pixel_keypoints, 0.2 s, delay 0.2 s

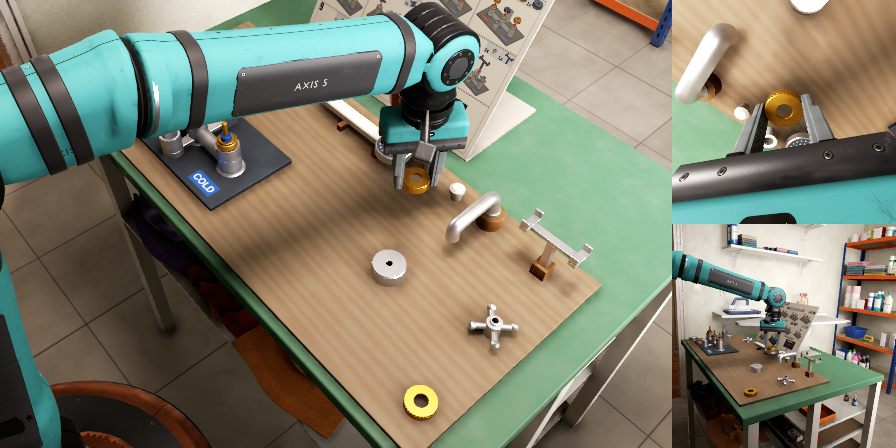R 115 -67 959, -1 63 78, -99 9 -8, 41. Camera 790, 1 -63 -78

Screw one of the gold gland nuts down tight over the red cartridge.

R519258496533352501501368491
